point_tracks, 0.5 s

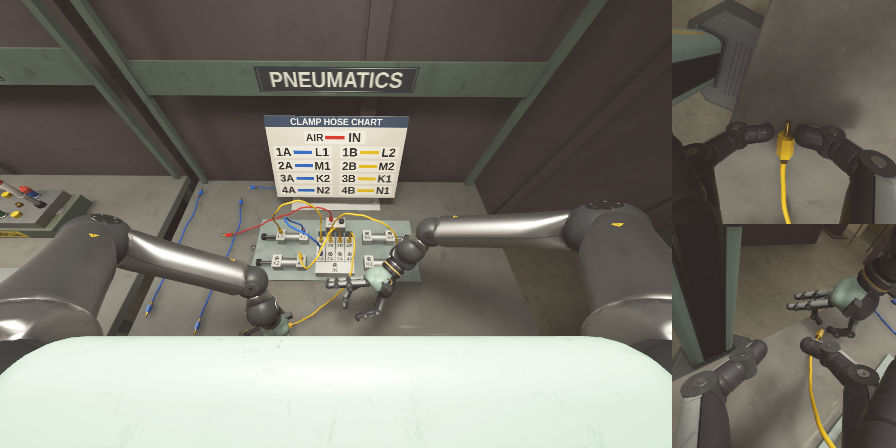R 50 241 631, -67 74 6, -74 -67 -3, 30, tips 0 -25 145, 23 103 129, 0 23 147, -23 101 131. L -178 346 735, 0 59 81, -34 -76 55, 16, tips 0 18 129, 23 -102 129, 0 -16 130, -23 -100 131. Base. Head 0 57. Camera 818, 0 -54 -84
0: (381.8, 277.9, 0.624)
1: (359.1, 314.6, 0.631)
2: (346.1, 302.9, 0.630)
3: (0.000, -0.025, 0.145)
4: (0.023, 0.103, 0.129)
5: (0.000, 0.023, 0.147)
6: (-0.023, 0.101, 0.131)
10: (272.2, 319.7, 0.638)
11: (279.5, 322.9, 0.745)
12: (281.8, 334.0, 0.725)
13: (0.000, 0.018, 0.129)
14: (0.023, -0.102, 0.129)
15: (0.000, -0.016, 0.130)
16: (-0.023, -0.100, 0.131)
base: (0.000, 0.000, 0.000)
head: (0.000, 0.999)

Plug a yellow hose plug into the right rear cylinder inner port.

0: (381.8, 278.0, 0.624)
1: (359.2, 314.7, 0.632)
2: (346.1, 302.9, 0.630)
6: (-0.023, 0.099, 0.133)
10: (273.4, 320.2, 0.647)
11: (280.5, 323.2, 0.754)
12: (282.8, 334.2, 0.734)
16: (-0.023, -0.103, 0.128)
